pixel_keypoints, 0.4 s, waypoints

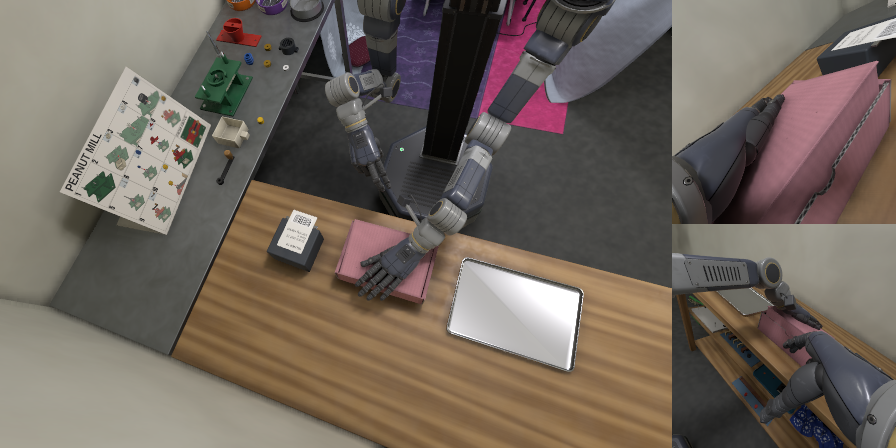R 128 -150 1008, 45 47 76, 5 83 -55, 96, tips 17 -12 123, 24 105 124, 6 106 125, -10 40 68, -21 39 61. L 133 121 995, -15 42 89, 75 -55 38, 30, tips 55 -104 75, 27 -144 97, 4 -154 102, -18 -145 97, -40 -123 85. Base. Camera 1008, -14 -36 -92

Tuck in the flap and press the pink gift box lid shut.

R517376507532408496533441504t499515501i500480501m500480500r500500499l500500500 L562540518553562511539578503t501501502i500500500m500501500r500501501l500500501 B500500500
